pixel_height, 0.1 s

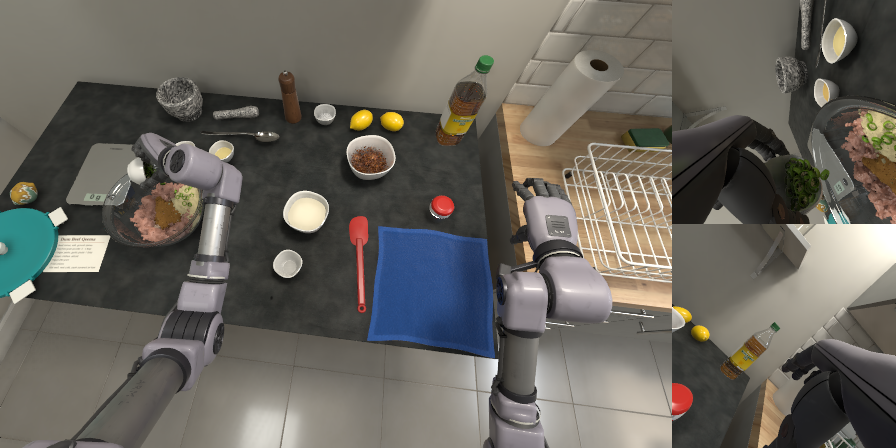R 381 543 267, 22 84 51, 5 -53 85, 96, tips 15 -12 123, 26 105 124, 5 106 125, -16 106 122, -40 102 103. L -444 569 391, -84 51 -17, 20 0 -98, 60, tips 15 -8 124, 24 -85 126, 5 -81 126, -12 -43 56, -28 -40 51. Base. Head 7 66. Camera 758, 0 91 41, 100 0 0

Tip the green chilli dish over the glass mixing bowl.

R518212215500500500500t500500500 L149169189496501520485t501481499i499509500m500509498r500500500l500500500
